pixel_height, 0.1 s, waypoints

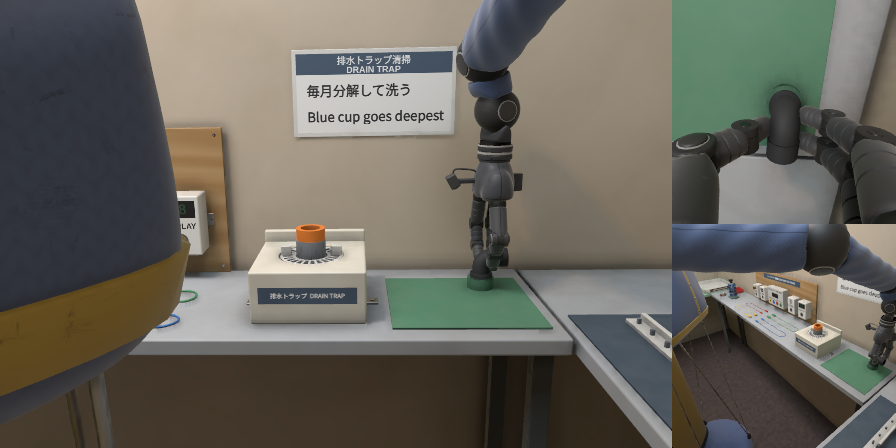R 279 312 983, 0 100 0, 3 0 100, 25, tips 0 -23 175, 15 24 177, -15 24 178. Base. Camera 373, 0 24 97, 100 2 0

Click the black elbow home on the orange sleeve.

R489248074500499500485t500532485i500473489m500471488 B500500500
